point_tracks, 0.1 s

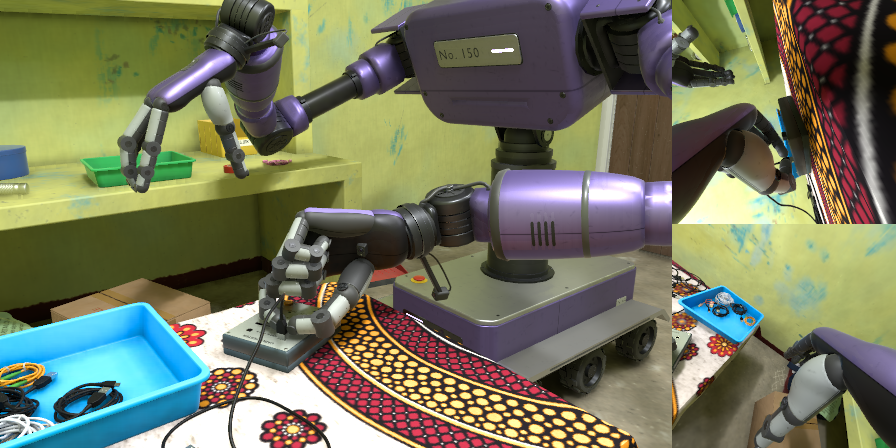R -279 -97 1029, 2 96 26, -83 17 -53, 168, tips 26 -18 216, 37 182 218, 7 183 219, -22 184 213, -49 181 180. L -78 146 760, -47 58 -66, 87 22 -43, 0, tips 28 -64 196, 31 -98 199, 12 -79 109, -18 -75 98, -39 -73 89. Camera 393, -2 -96 -26
0: (185.5, 110.1, 0.998)
1: (236.5, 167.7, 1.079)
2: (142.1, 178.9, 0.980)
3: (0.026, -0.018, 0.216)
4: (0.037, 0.182, 0.218)
5: (0.007, 0.183, 0.219)
6: (-0.022, 0.184, 0.213)
7: (-0.049, 0.181, 0.180)
10: (322.1, 271.0, 0.839)
11: (286.9, 326.9, 0.756)
12: (275.4, 322.6, 0.765)
13: (0.028, -0.064, 0.196)
14: (0.031, -0.098, 0.199)
15: (0.012, -0.079, 0.109)
16: (-0.018, -0.075, 0.098)
17: (-0.039, -0.073, 0.089)

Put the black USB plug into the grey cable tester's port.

0: (185.5, 110.1, 0.997)
1: (236.5, 167.8, 1.079)
2: (142.0, 178.9, 0.979)
10: (322.5, 272.5, 0.840)
11: (287.7, 328.6, 0.757)
12: (276.0, 324.3, 0.766)
13: (0.031, -0.074, 0.192)
14: (0.032, -0.089, 0.194)
17: (-0.038, -0.073, 0.090)
